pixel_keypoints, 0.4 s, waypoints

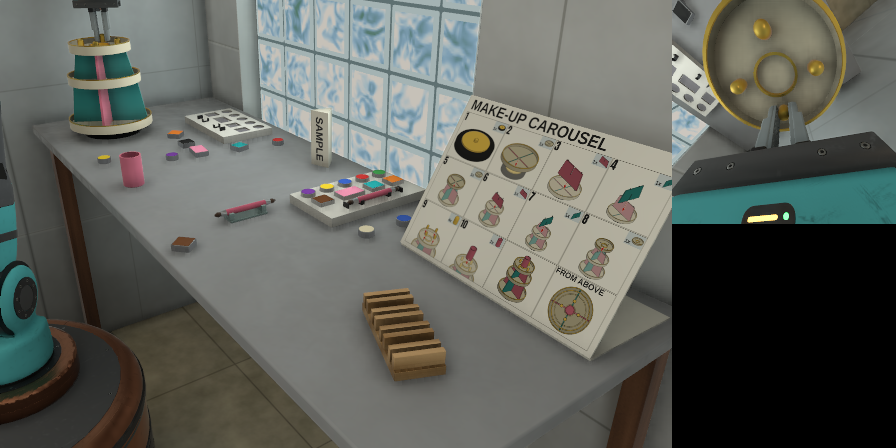R -619 -497 1664, 0 90 43, -99 6 -12, 14. Base. Camera 516, 0 -90 -43

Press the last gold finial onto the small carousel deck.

R260150501271220500263220501 B500500500
